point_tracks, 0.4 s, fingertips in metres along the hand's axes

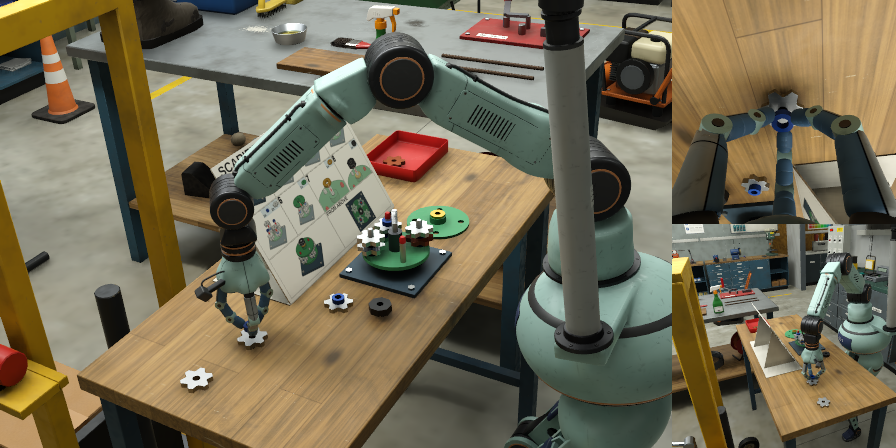R -156 178 1571, 7 86 51, -32 -46 83, 19, tips 0 -19 145, 14 8 144, -14 9 144. Base. Camera 975, -7 -86 -50
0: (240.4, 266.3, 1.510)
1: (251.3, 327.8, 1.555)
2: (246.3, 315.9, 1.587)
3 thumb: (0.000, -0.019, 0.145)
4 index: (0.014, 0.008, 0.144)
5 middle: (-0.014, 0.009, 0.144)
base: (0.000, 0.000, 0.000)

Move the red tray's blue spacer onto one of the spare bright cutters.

0: (242.1, 274.6, 1.519)
1: (251.7, 333.2, 1.570)
2: (248.7, 325.8, 1.589)
3 thumb: (0.000, -0.013, 0.143)
4 index: (0.006, 0.003, 0.140)
5 middle: (-0.005, 0.005, 0.140)
